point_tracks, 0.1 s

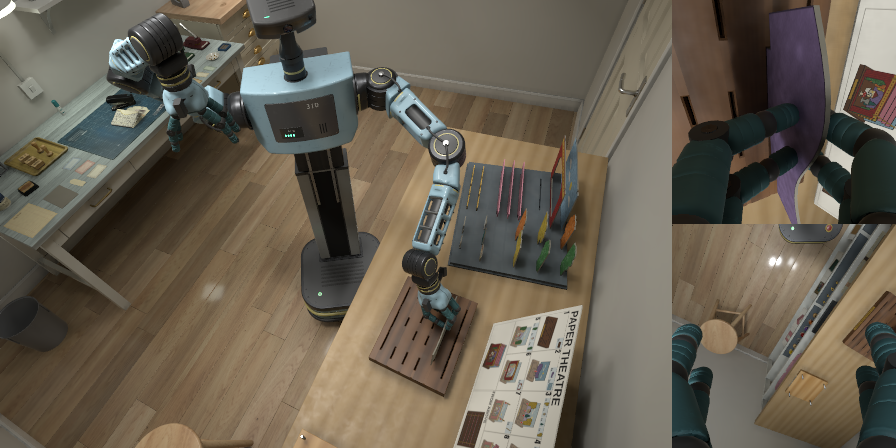R -287 -192 865, 13 60 79, 99 -13 -7, 112, tips 19 -66 131, 19 66 131, -19 66 131, -19 -66 131. L 303 268 1104, 42 76 50, 75 3 -66, 0, tips 19 16 131, 19 3 124, -19 4 125, -19 17 131. Base. Camera 1162, -13 -60 -79
0: (180.4, 88.4, 0.770)
1: (175.7, 140.0, 0.870)
2: (233.7, 131.4, 0.861)
3: (0.019, -0.066, 0.131)
4: (0.019, 0.066, 0.131)
5: (-0.019, 0.066, 0.131)
6: (-0.019, -0.066, 0.131)
10: (430.4, 289.7, 1.044)
11: (446.3, 319.3, 1.098)
12: (439.7, 317.9, 1.111)
13: (0.019, 0.016, 0.131)
14: (0.019, 0.003, 0.124)
15: (-0.019, 0.004, 0.125)
16: (-0.019, 0.017, 0.131)
base: (0.000, 0.000, 0.000)

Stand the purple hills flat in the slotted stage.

0: (180.4, 88.3, 0.770)
1: (175.7, 140.0, 0.870)
2: (233.6, 131.4, 0.861)
10: (429.6, 291.6, 1.044)
11: (445.9, 319.9, 1.100)
12: (439.2, 318.5, 1.113)
13: (0.019, 0.010, 0.129)
14: (0.019, 0.007, 0.122)
15: (-0.019, 0.008, 0.122)
16: (-0.019, 0.009, 0.129)
